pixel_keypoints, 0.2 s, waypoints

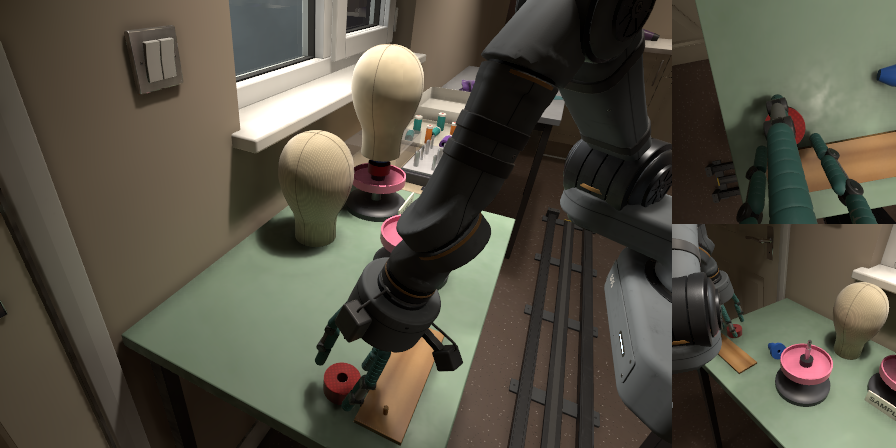R 16 218 604, -31 72 61, -6 -66 75, 70. Camera 546, 4 -84 -54

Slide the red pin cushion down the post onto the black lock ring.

R536661519508762531505697503
